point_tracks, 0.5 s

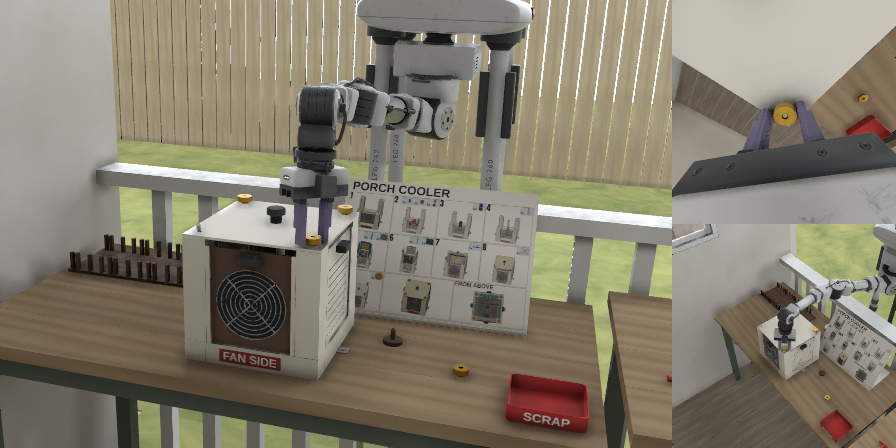R -42 23 1307, -6 97 22, 82 -8 57, 35. Base. Camera 658, 3 -96 -29
0: (314.3, 167.1, 1.281)
1: (297.2, 237.5, 1.292)
2: (324.1, 234.7, 1.323)
base: (0.000, 0.000, 0.000)

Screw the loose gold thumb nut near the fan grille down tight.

0: (315.4, 166.8, 1.282)
1: (312.9, 239.7, 1.281)
2: (310.2, 232.1, 1.334)
